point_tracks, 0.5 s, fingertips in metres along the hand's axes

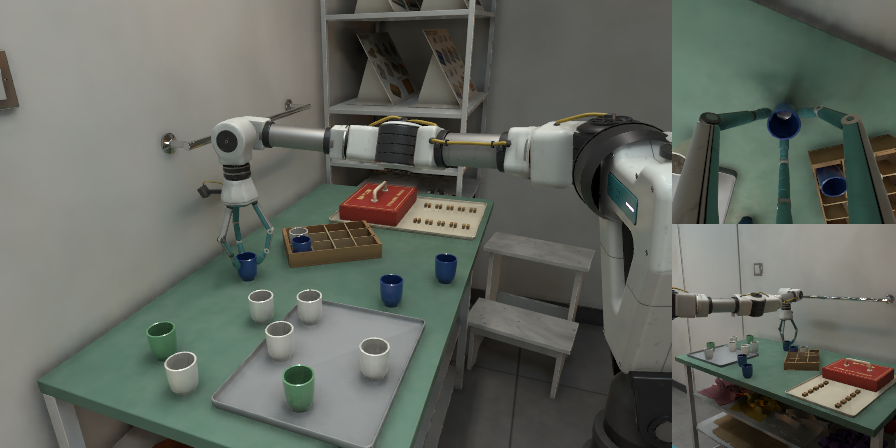R -213 84 1145, 3 93 37, 55 -32 77, 42, tips 0 -28 198, 23 13 199, -24 14 199. Base. Camera 548, -3 -93 -37
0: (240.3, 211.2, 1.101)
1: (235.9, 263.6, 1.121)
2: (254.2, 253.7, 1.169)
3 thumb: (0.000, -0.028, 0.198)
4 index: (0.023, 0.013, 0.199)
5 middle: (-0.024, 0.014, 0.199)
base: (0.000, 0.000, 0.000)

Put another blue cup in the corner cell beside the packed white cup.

0: (248.3, 182.2, 1.101)
1: (246.1, 234.0, 1.128)
2: (259.5, 227.5, 1.163)
3 thumb: (0.000, -0.005, 0.192)
4 index: (-0.006, -0.003, 0.188)
5 middle: (0.007, -0.005, 0.187)
